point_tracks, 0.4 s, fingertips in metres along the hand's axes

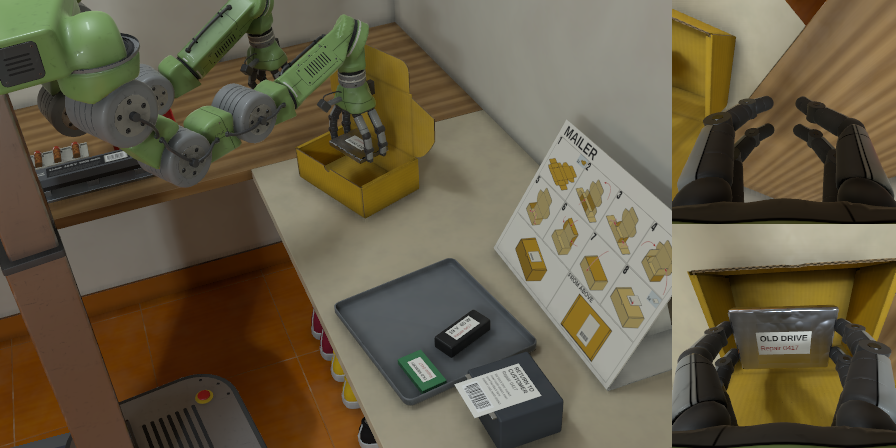R 49 -182 1965, 9 81 58, -59 -42 68, 111, tips 19 -64 148, 18 63 148, -18 64 148, -18 -64 148. L -142 -301 2101, 17 76 63, -84 -22 49, 24, tips 19 20 147, 18 -20 146, -18 -19 146, -18 20 146. Base. Camera 1134, -10 -80 -59
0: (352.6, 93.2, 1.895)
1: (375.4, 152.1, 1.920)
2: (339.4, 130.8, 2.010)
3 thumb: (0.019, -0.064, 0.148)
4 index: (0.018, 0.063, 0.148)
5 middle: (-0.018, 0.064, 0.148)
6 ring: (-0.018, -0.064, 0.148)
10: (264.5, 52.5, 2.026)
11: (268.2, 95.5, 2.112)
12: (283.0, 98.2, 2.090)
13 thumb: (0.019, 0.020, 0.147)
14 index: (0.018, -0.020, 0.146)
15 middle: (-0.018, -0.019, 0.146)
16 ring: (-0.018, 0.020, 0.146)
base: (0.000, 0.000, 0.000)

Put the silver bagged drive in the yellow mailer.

0: (352.3, 92.1, 1.897)
1: (373.6, 149.3, 1.929)
2: (340.8, 130.7, 2.007)
3 thumb: (0.019, -0.054, 0.149)
4 index: (0.018, 0.049, 0.150)
5 middle: (-0.018, 0.048, 0.150)
6 ring: (-0.018, -0.047, 0.150)
10: (264.4, 52.4, 2.025)
11: (268.0, 95.5, 2.111)
12: (282.9, 98.2, 2.090)
13 thumb: (0.018, 0.021, 0.146)
14 index: (0.018, -0.021, 0.146)
15 middle: (-0.018, -0.020, 0.147)
16 ring: (-0.018, 0.020, 0.147)
